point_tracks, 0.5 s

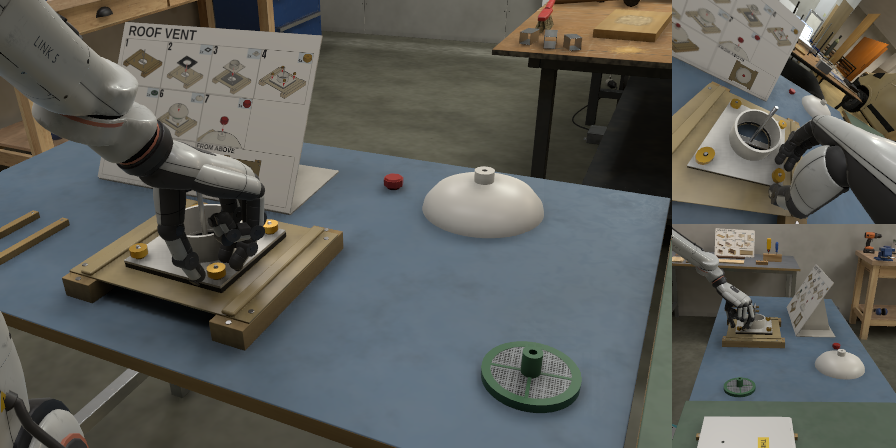R -159 48 892, 4 88 47, 69 -36 62, 33, tips 21 39 177, 34 94 178, 9 93 178, -14 57 94, -30 55 85. Base. Camera 526, -4 -88 -47
0: (200.7, 175.0, 0.835)
1: (195.9, 267.9, 0.875)
2: (228.9, 251.8, 0.908)
3: (0.021, 0.039, 0.177)
4: (0.034, 0.094, 0.178)
5: (0.009, 0.093, 0.178)
6: (-0.014, 0.057, 0.094)
7: (-0.030, 0.055, 0.085)
base: (0.000, 0.000, 0.000)

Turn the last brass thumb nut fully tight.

0: (201.1, 177.7, 0.837)
1: (202.2, 267.4, 0.883)
2: (223.5, 257.0, 0.904)
3: (0.022, 0.048, 0.177)
4: (0.034, 0.084, 0.178)
5: (0.009, 0.081, 0.177)
